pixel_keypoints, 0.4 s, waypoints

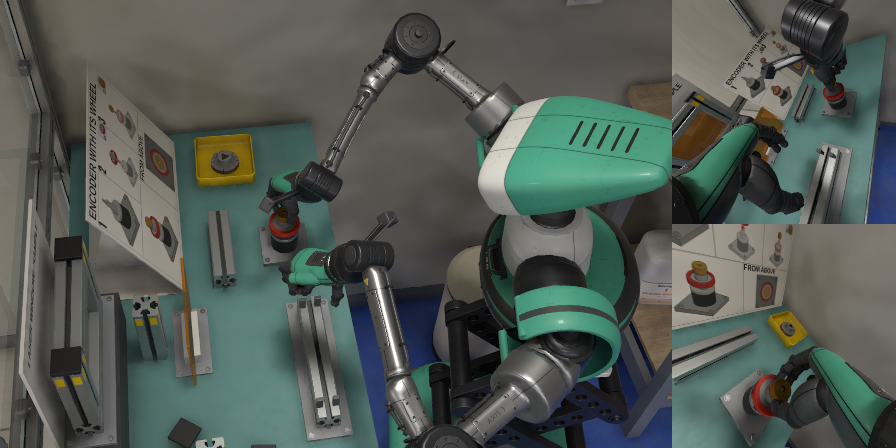R -103 -22 1788, -4 62 78, -52 -69 51, 24, tips 15 28 124, 24 68 125, 6 66 125, -10 40 66, -22 39 59. L -38 117 1563, -4 62 78, 86 42 -29, 68, tips 15 -5 125, 24 -88 126, 6 -88 126, -10 -40 66, -21 -39 60. Base. Camera 1502, 4 -62 -78

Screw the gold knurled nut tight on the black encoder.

R449425500450490502446476498t508550470i496471488m499474487r500500495l501501496 L479536500498612500458582499t500500500i500500500m500500500r500500500l500500500 B500500500
